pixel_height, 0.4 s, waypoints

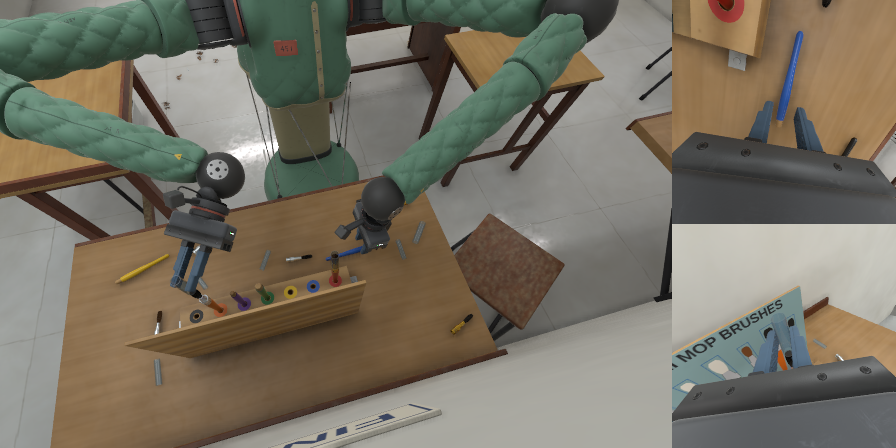R -275 557 165, -26 28 -93, -96 0 27, 18. L 65 761 331, -13 99 -4, -29 0 96, 31. Base. Camera 807, 0 89 45, 100 0 0

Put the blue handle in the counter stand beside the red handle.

R192288212500500500498 L361247015
